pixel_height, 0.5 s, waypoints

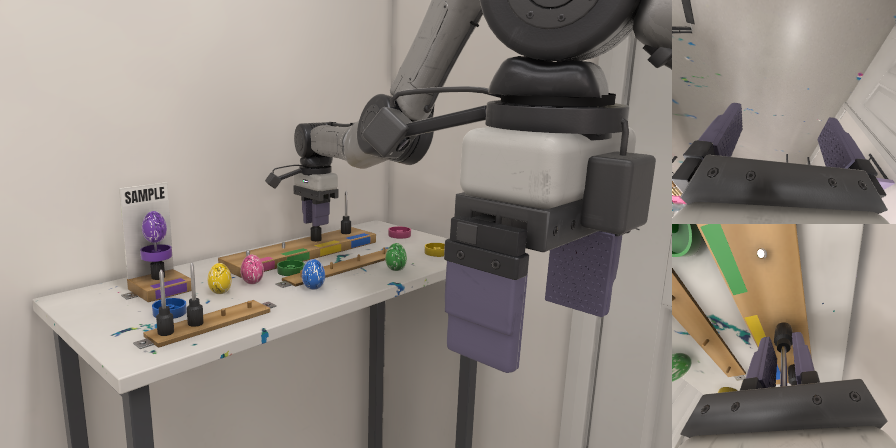R -44 324 1299, 0 100 0, -63 0 77, 23. L 113 135 322, -1 100 0, 73 1 68, 94. Base. Camera 396, 0 25 97, 100 0 0

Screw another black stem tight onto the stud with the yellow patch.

R312216079500477500505 L534310262 B500500500
